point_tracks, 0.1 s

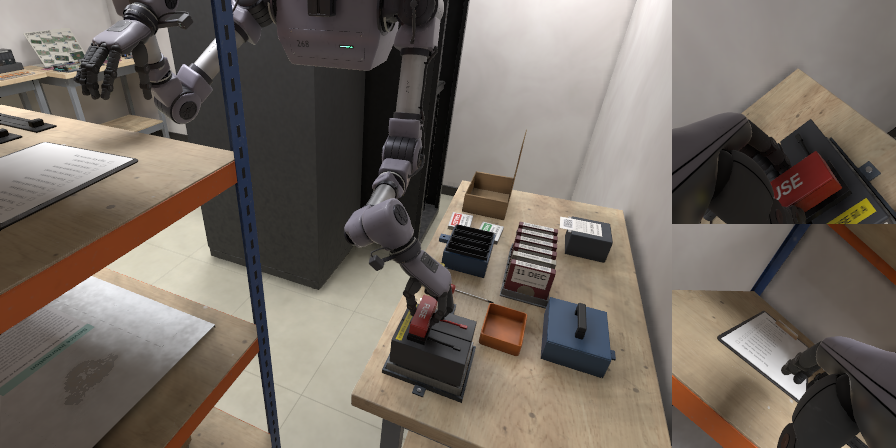R -408 -254 821, -12 95 30, -32 25 -91, 96, tips 15 -12 123, 26 105 124, 5 106 125, -16 106 122, -40 102 103. L 188 190 888, 0 86 52, -90 -23 37, 26, tips 14 -23 124, 22 -64 126, 5 -64 125, -12 -42 57, -27 -39 53. Base. Camera 755, 0 -85 -52
0: (122.1, 24.8, 0.784)
1: (146.3, 92.9, 0.874)
2: (99.5, 91.3, 0.768)
3: (0.015, -0.012, 0.123)
4: (0.026, 0.105, 0.124)
5: (0.005, 0.106, 0.125)
6: (-0.016, 0.106, 0.122)
7: (-0.040, 0.102, 0.103)
10: (431.5, 267.9, 0.826)
11: (414.0, 310.4, 0.896)
12: (435.4, 317.0, 0.879)
13: (0.014, -0.023, 0.124)
14: (0.022, -0.064, 0.126)
15: (0.005, -0.064, 0.125)
16: (-0.012, -0.042, 0.057)
17: (-0.027, -0.039, 0.053)
base: (0.000, 0.000, 0.000)

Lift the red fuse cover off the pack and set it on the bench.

0: (122.2, 24.9, 0.784)
1: (146.3, 93.0, 0.874)
2: (99.6, 91.4, 0.768)
10: (432.0, 264.6, 0.821)
11: (417.8, 308.6, 0.889)
12: (432.4, 313.1, 0.878)
13: (0.019, -0.061, 0.109)
14: (0.020, -0.040, 0.117)
15: (0.005, -0.047, 0.116)
16: (-0.012, -0.043, 0.055)
17: (-0.027, -0.040, 0.051)
